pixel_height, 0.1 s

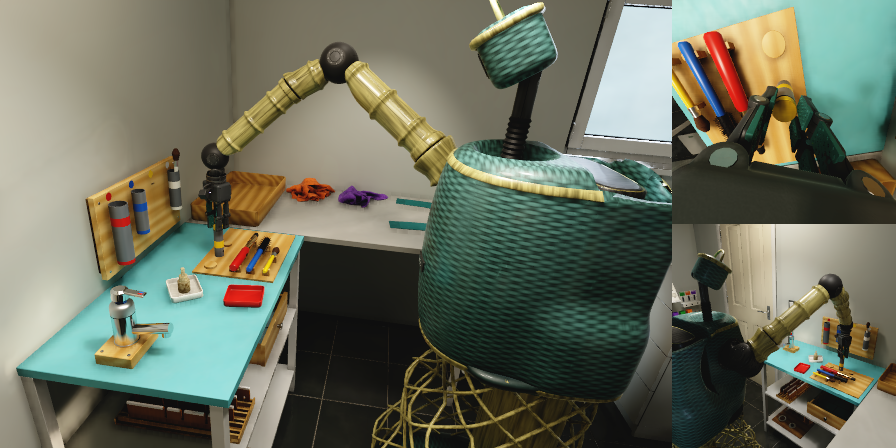R -360 599 1308, 0 100 -1, -80 0 59, 28. Base. Camera 731, 3 40 91, 100 -7 0

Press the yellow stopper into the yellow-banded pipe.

R217222132500500500473 B500500500
